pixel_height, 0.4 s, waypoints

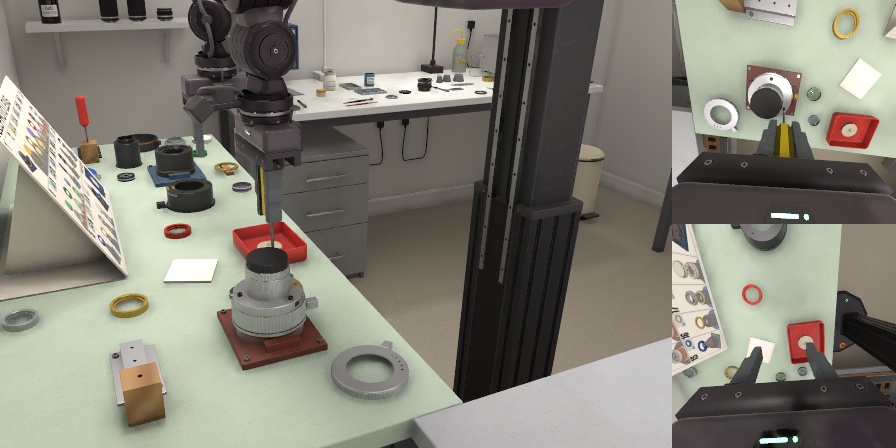R -191 289 981, -1 100 0, 92 1 40, 62. L -86 301 735, 0 100 0, -46 0 89, 20. Base. Camera 471, 0 40 92, 100 -1 0

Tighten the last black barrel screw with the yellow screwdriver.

R221147181 L269208168500609500480 B500500500
